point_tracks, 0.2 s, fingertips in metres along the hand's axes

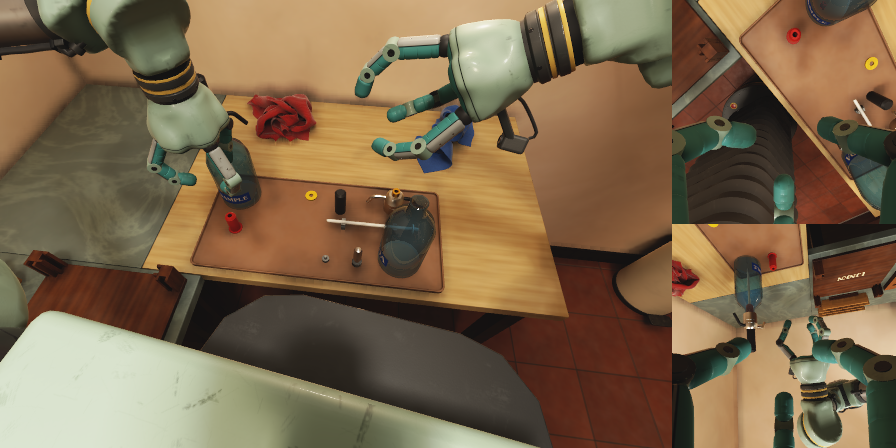R 55 -127 376, -77 17 61, -55 31 -78, 59, tips 0 -40 147, 31 18 147, -31 18 147. L -182 -70 485, 0 54 84, 25 -81 53, 54, tips 0 39 142, 29 -17 135, -28 -16 133. Base. Head 14 57. Camera 1477, 0 -54 -84
0: (492.6, 66.5, 0.302)
1: (395.8, 112.6, 0.406)
2: (366.2, 116.1, 0.345)
3 thumb: (0.000, -0.040, 0.147)
4 index: (0.031, 0.018, 0.147)
5 middle: (-0.031, 0.018, 0.147)
10: (182.6, 109.7, 0.385)
11: (224.9, 159.2, 0.505)
12: (203.0, 195.3, 0.466)
13 thumb: (0.000, 0.039, 0.142)
14 index: (0.029, -0.017, 0.135)
15 middle: (-0.028, -0.016, 0.133)
base: (0.000, 0.000, 0.000)
head: (0.249, 0.994)

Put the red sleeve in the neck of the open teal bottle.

0: (454.2, 103.2, 0.351)
1: (361.8, 117.1, 0.431)
2: (345.0, 129.9, 0.383)
3 thumb: (0.000, -0.035, 0.146)
4 index: (0.025, 0.014, 0.145)
5 middle: (-0.025, 0.014, 0.145)
10: (186.2, 140.5, 0.448)
11: (214.9, 179.5, 0.566)
12: (212.6, 209.3, 0.531)
13 thumb: (0.000, 0.029, 0.136)
14 index: (0.024, -0.014, 0.132)
15 middle: (-0.023, -0.013, 0.131)
